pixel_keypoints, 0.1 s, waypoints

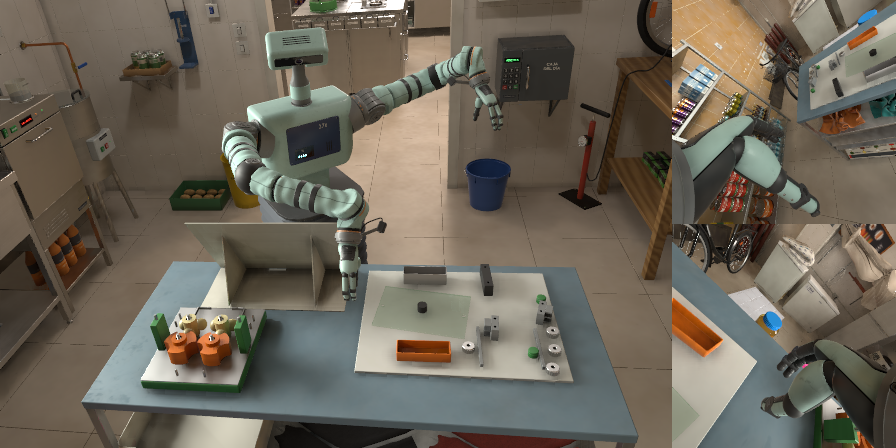R 41 161 1331, 9 85 52, -21 53 -82, 39, tips 13 14 105, 20 65 105, 5 65 105. L 470 -318 1711, 9 85 52, -46 -43 78, 81, tips 13 10 103, 18 -89 104, 3 -89 105. Base. Camera 1003, -9 -85 -53

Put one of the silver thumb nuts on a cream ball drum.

R512535500518586498515606502t500500500i500499501m500500500 L650292500637341500658355501t500500500 B566589481
